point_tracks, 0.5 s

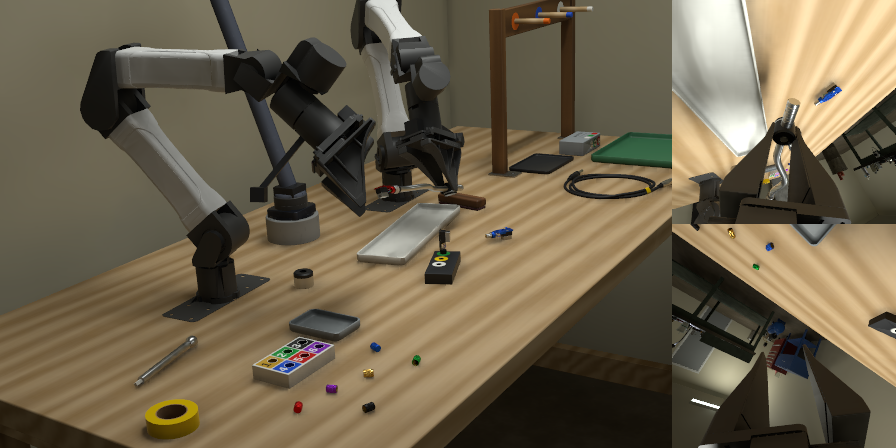R 30 -28 1332, 71 68 -19, 1 26 97, 45. L 207 -69 1742, 12 96 -26, 74 -26 -62, 23. Camera 544, -7 -95 -29
0: (296.5, 146.5, 1.354)
1: (356.8, 196.4, 1.301)
2: (356.0, 209.4, 1.363)
10: (438.2, 124.9, 1.772)
11: (457.2, 182.5, 1.728)
12: (438.2, 189.0, 1.755)

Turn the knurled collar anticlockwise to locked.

0: (294.9, 139.7, 1.350)
1: (359.0, 182.6, 1.293)
2: (358.7, 199.0, 1.354)
10: (422.5, 126.6, 1.809)
11: (430.3, 189.5, 1.814)
12: (414.3, 189.1, 1.828)
